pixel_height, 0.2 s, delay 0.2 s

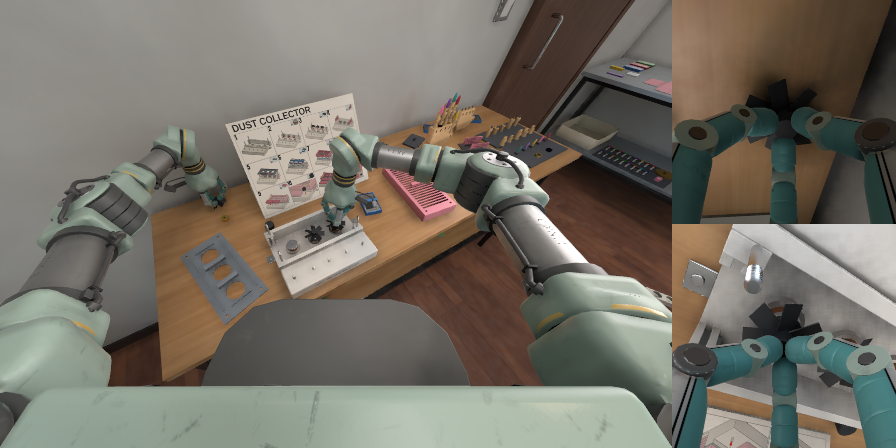R 0 531 433, -13 99 -3, -86 -13 -49, 4, tips 0 -10 144, 8 5 143, -9 6 144. L -425 568 552, -7 99 12, -92 -11 38, 12, tips 0 15 146, 12 -7 145, -12 -7 145. Base. Head 0 52. Camera 591, 0 79 61, 100 0 0

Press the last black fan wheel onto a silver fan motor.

R335218056500500500496t500507496i488493492m513492492 L214198022500500500488t500490495i488508493m513509492
